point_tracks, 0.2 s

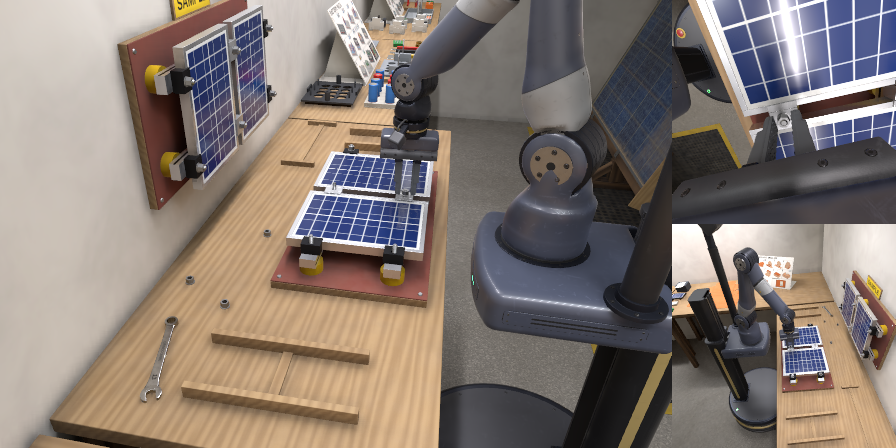R 144 -75 1107, -1 85 52, -99 -7 11, 20. Base. Camera 604, 1 -86 -52
0: (409.2, 132.1, 1.044)
1: (414.5, 187.5, 1.104)
2: (395.0, 186.2, 1.109)
base: (0.000, 0.000, 0.000)

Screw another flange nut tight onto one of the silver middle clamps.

0: (409.6, 132.3, 1.044)
1: (413.7, 185.5, 1.113)
2: (396.3, 188.6, 1.100)
